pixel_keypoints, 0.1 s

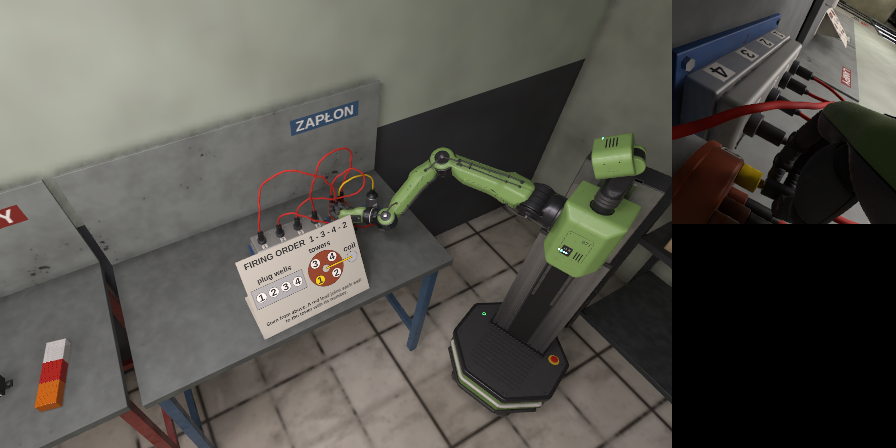R 3 -68 1664, -50 -53 69, -86 41 -31, 8, tips 10 35 123, 24 58 125, 6 58 126, -10 43 56. Base. Camera 1348, -1 -67 -75

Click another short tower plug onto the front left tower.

R517499504502474503499476505t510537481i496483492m499481490r500500500 B500500500
